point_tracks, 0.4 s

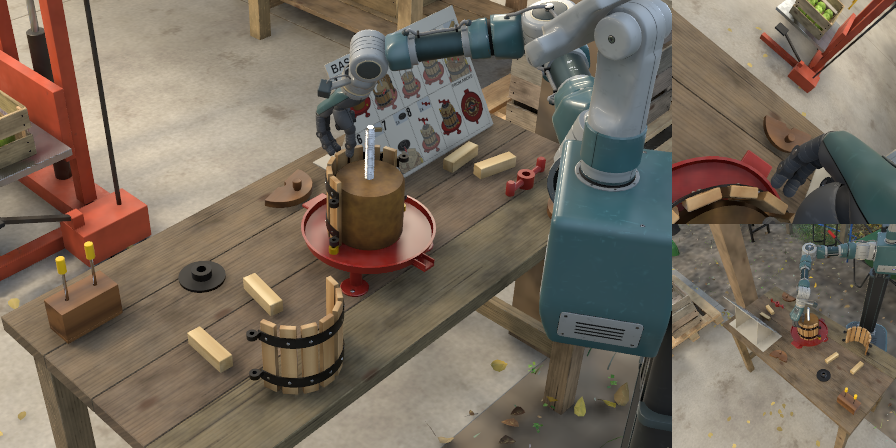R 10 -146 1948, 18 87 45, -69 -22 69, 26, tips 15 26 124, 24 67 126, 7 67 125, -10 40 65, -21 40 58. Base. Camera 1258, 0 -80 -59
0: (329.1, 89.8, 1.894)
1: (348.6, 149.7, 1.933)
2: (332.0, 145.8, 1.964)
3: (0.015, 0.026, 0.124)
4: (0.024, 0.067, 0.126)
5: (0.007, 0.067, 0.125)
6: (-0.010, 0.040, 0.065)
7: (-0.021, 0.040, 0.058)
base: (0.000, 0.000, 0.000)

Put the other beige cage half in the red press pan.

0: (328.9, 72.1, 1.872)
1: (348.6, 133.1, 1.910)
2: (331.7, 129.4, 1.942)
3: (0.015, 0.025, 0.124)
7: (-0.022, 0.040, 0.059)
